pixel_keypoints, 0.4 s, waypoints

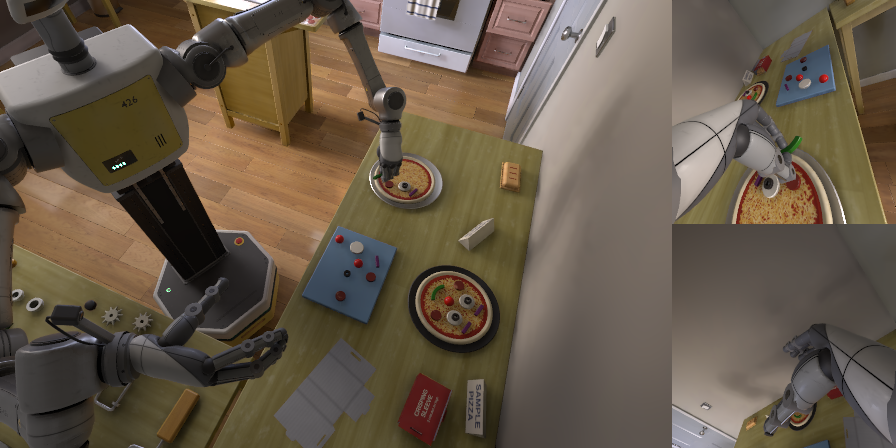R -123 119 501, 66 -52 54, 74 55 -37, 104, tips 9 -10 133, 25 112 135, 7 113 135, -11 113 131. L 152 -155 1168, -1 56 83, -11 -82 56, 0, tips 18 -39 122, 19 -63 124, 7 -47 76, -11 -43 68. Camera 1831, 0 -54 -84

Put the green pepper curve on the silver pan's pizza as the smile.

R333723500383586500441671500 L559368550551406545555411547t500498499i500502499m500500500r500500500
